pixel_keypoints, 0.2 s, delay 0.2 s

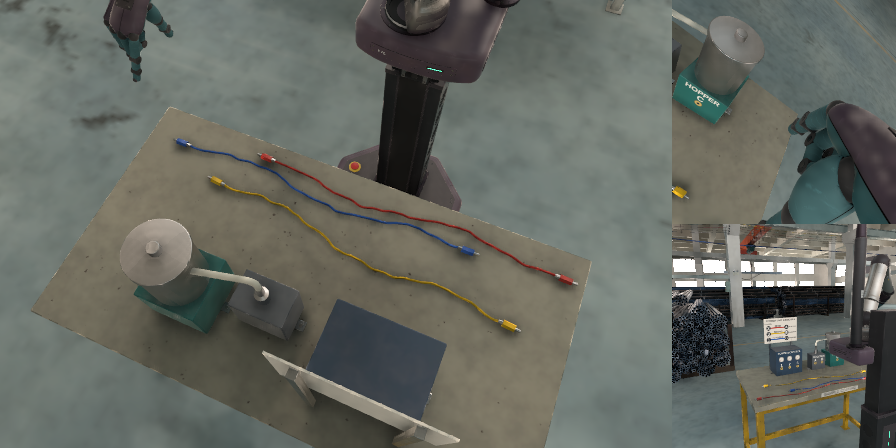R -350 -325 997, 3 41 91, -40 84 -36, 72, tips 15 -12 123, 15 105 124, 6 43 75, -10 40 67, -22 39 62. Base. Camera 1209, -3 -41 -91

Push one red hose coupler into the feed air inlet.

R305193536341248525317279539t500516502i500480495m500500500r500500499l501500499 B500500500
